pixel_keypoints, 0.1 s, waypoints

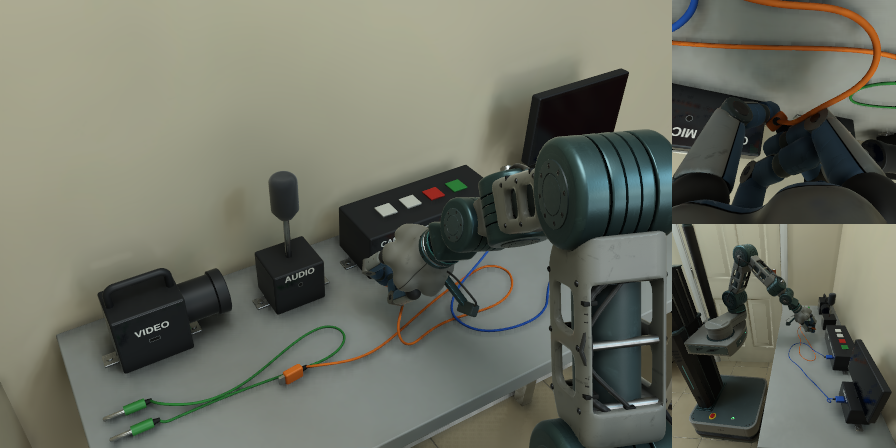R 79 89 1080, -38 34 86, -92 -21 -32, 2, tips 0 -20 160, -15 0 129, 0 2 148, 22 0 97. Base. Camera 785, -2 -80 -60

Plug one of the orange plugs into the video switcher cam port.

R572554499552589502541590504t500527485i497500497m500483488r501500502 B500500500
